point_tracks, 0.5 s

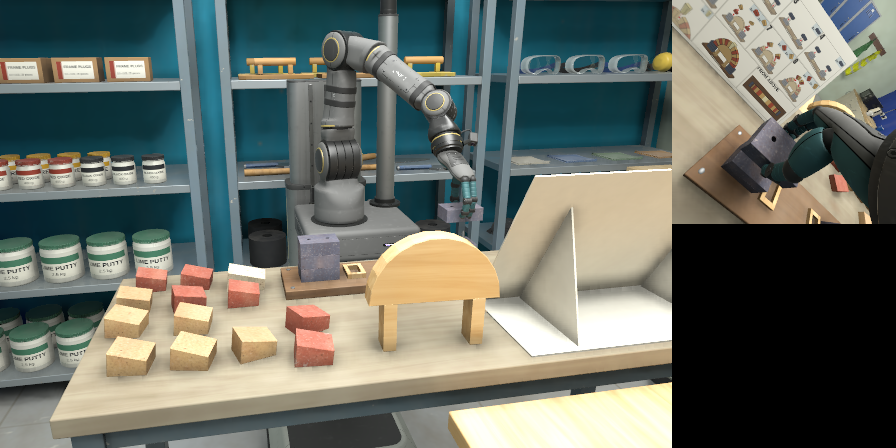R 249 -30 1043, 1 96 29, 20 29 -94, 44, tips 13 11 105, 17 68 105, 3 68 105. Base. Camera 423, -1 -95 -30
0: (463.6, 148.0, 1.008)
1: (453.2, 203.9, 1.073)
2: (466.8, 212.2, 1.013)
3: (0.013, 0.011, 0.105)
4: (0.017, 0.068, 0.105)
5: (0.003, 0.068, 0.105)
base: (0.000, 0.000, 0.000)

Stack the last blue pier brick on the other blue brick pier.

0: (459.2, 154.5, 1.009)
1: (450.5, 211.0, 1.067)
2: (460.6, 217.6, 1.021)
3: (0.014, 0.039, 0.099)
4: (0.017, 0.050, 0.102)
5: (0.004, 0.057, 0.103)
